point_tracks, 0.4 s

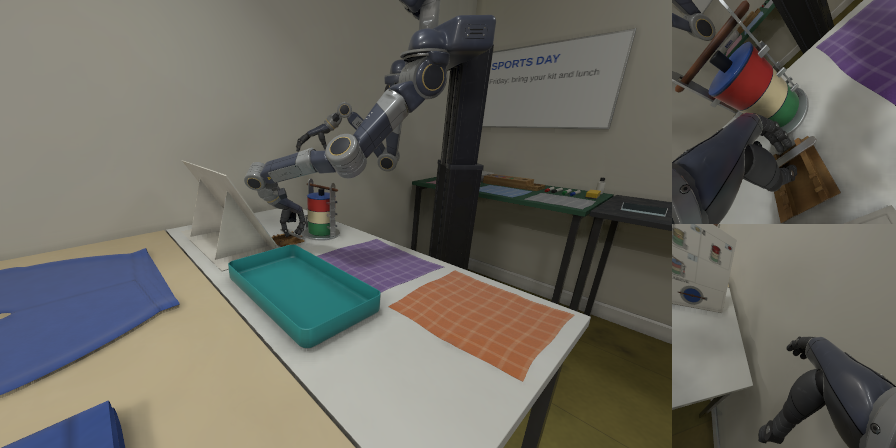R -109 -330 1426, -17 93 32, -98 -17 -1, 96, tips 15 -20 118, 21 113 119, 4 114 121, -13 115 117, -28 112 97. L -153 28 1086, -3 94 34, -76 20 -61, 28, tips 15 -25 124, 24 -68 125, 6 -68 125, -10 -40 66, -22 -39 60. Base. Camera 399, 0 -95 -32
0: (315.2, 124.6, 1.387)
1: (323.7, 153.7, 1.426)
2: (298.9, 149.2, 1.425)
3: (0.015, -0.020, 0.118)
4: (0.021, 0.113, 0.119)
5: (0.004, 0.114, 0.121)
6: (-0.013, 0.115, 0.117)
7: (-0.028, 0.112, 0.097)
10: (290.9, 198.0, 1.046)
11: (285.7, 232.5, 1.072)
12: (297.3, 229.6, 1.101)
13: (0.015, -0.025, 0.124)
14: (0.024, -0.068, 0.125)
15: (0.006, -0.068, 0.125)
16: (-0.010, -0.040, 0.066)
17: (-0.022, -0.039, 0.060)
base: (0.000, 0.000, 0.000)

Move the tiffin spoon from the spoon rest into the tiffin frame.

0: (315.2, 124.6, 1.387)
1: (323.7, 153.7, 1.426)
2: (299.0, 149.2, 1.425)
10: (290.8, 198.6, 1.047)
11: (286.0, 232.9, 1.073)
12: (296.9, 230.2, 1.101)
13: (0.015, -0.028, 0.124)
14: (0.024, -0.066, 0.125)
15: (0.006, -0.066, 0.125)
17: (-0.021, -0.039, 0.060)
